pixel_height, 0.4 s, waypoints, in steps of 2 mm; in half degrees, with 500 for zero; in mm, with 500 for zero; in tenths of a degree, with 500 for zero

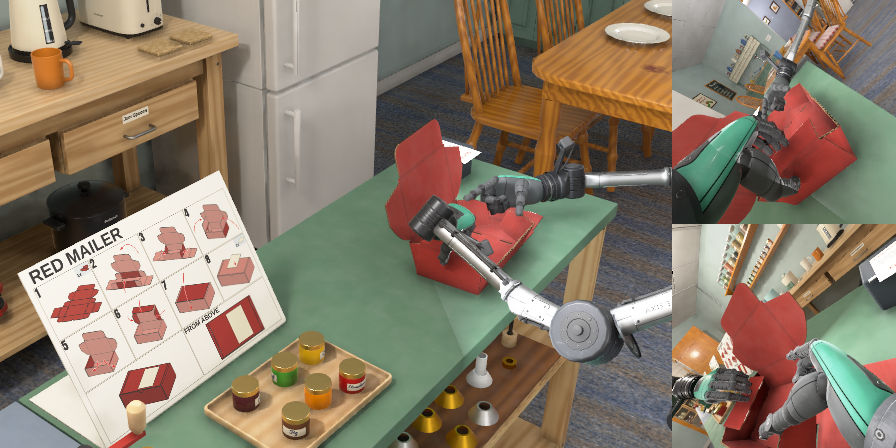R 340 900 1631, -53 7 -85, -85 1 53, 71, tips 15 -12 123, 15 104 124, 6 44 74, -10 40 66, -21 39 60. L 239 913 1474, -3 92 39, -57 30 -76, 47, tips 15 -15 124, 21 -77 125, 4 -78 125, -12 -78 121, -28 -80 109. Base. Camera 1805, 1 50 86, 100 -1 0

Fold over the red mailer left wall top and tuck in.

R492205450500500500500t500501500i500502500m500500500r500501500l500500500 L452247446511499494498t501498500i500501500r500500500l500500500 B500500500
